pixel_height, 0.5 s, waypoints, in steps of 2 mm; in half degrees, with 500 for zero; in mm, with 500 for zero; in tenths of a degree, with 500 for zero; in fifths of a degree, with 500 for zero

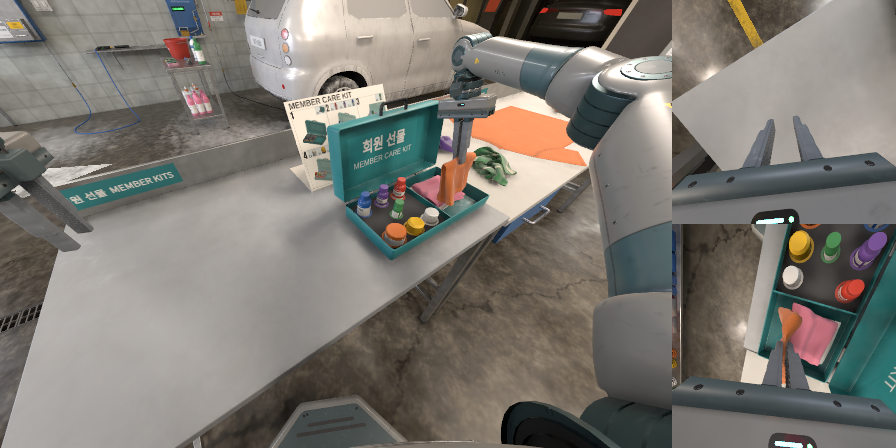R 370 337 614, 18 96 -21, -63 28 73, 6. L -480 306 276, 0 100 0, -22 0 98, 34. Base. Head -7 45. Camera 1348, 0 71 71, 100 0 0

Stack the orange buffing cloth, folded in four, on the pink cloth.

R443159493515505512499 L073234521 B500500500
